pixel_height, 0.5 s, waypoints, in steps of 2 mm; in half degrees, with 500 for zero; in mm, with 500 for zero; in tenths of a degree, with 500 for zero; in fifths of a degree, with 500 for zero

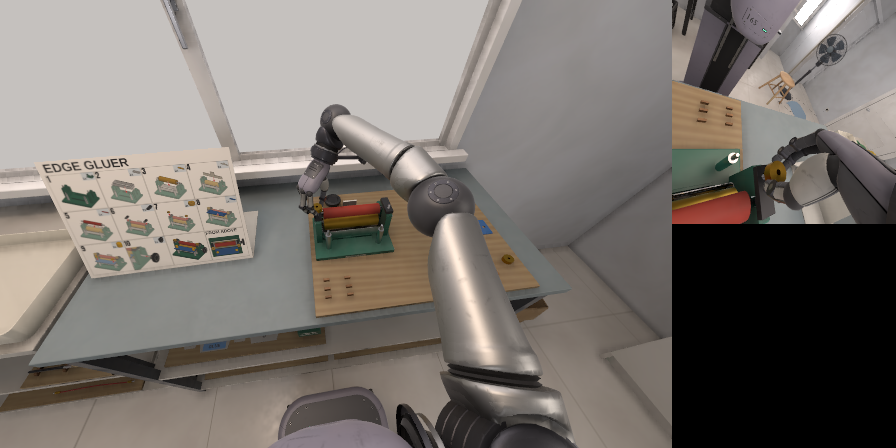R -49 397 406, 2 100 -1, -65 1 -76, 19, tips 12 23 104, 20 54 106, 5 55 105, -8 36 47. Base. Head -8 49. Camera 1330, 0 75 66, 100 0 0

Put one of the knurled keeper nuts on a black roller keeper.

R316208462500500500485t502518494i498491497m500492497r500499501 B500500500
